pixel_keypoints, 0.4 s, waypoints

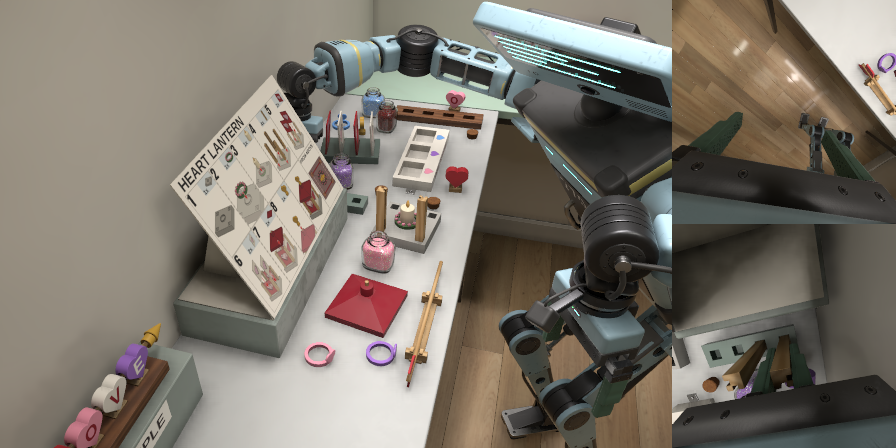R -91 -142 1471, -1 86 50, -96 -16 25, 18. L 300 179 766, 3 79 61, -22 -59 77, 110. Base. Camera 889, -3 -79 -61

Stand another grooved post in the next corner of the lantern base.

R469263444475342448466340445 L759610500 B500500500
